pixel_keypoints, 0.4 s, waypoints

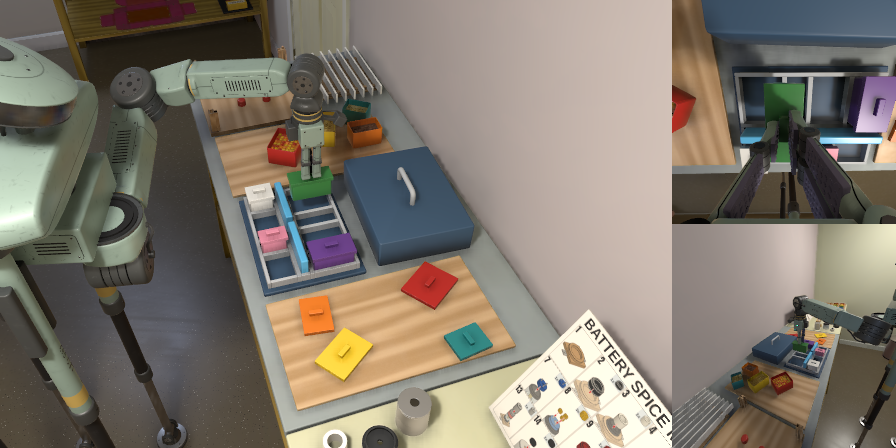R -60 -127 1436, 0 70 71, 28 68 -68, 10. Base. Camera 1082, -1 -71 -70

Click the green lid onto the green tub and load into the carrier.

R476367493477426490480434495 B500500500
